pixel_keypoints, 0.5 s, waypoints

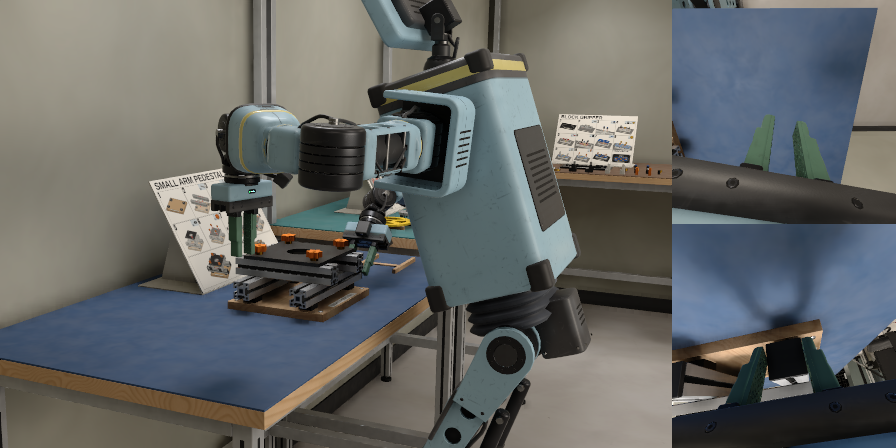R 51 110 2084, -29 83 -47, 91 9 -41, 39. L -168 44 1525, -1 99 17, -62 13 -77, 22. Base. Camera 525, 1 -98 -17

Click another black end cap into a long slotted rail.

R534504502512562501529565503 L405438499397539498414534499 B500501501
